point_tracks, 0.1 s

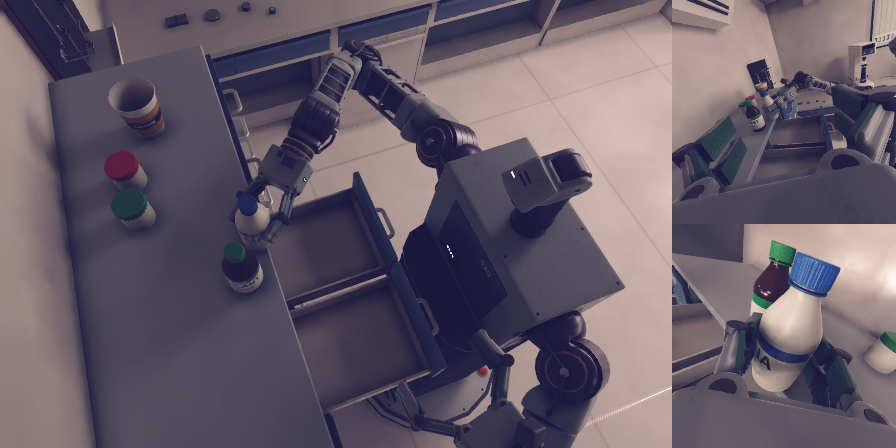R -150 1 878, -48 87 -13, -87 -45 21, 60. L 136 181 633, -52 -74 43, 85 -48 21, 112. Camera 2255, 1 -44 -90
0: (285.7, 168.2, 0.894)
1: (271.9, 233.3, 0.870)
2: (235.8, 213.9, 0.886)
10: (496.9, 443.4, 0.582)
11: (476.1, 333.1, 0.648)
12: (396.1, 386.1, 0.619)

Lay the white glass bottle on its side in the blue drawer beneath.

0: (286.5, 164.2, 0.885)
1: (269.7, 228.3, 0.863)
2: (239.0, 211.8, 0.877)
10: (497.2, 443.3, 0.582)
11: (476.4, 333.0, 0.648)
12: (396.4, 386.0, 0.619)
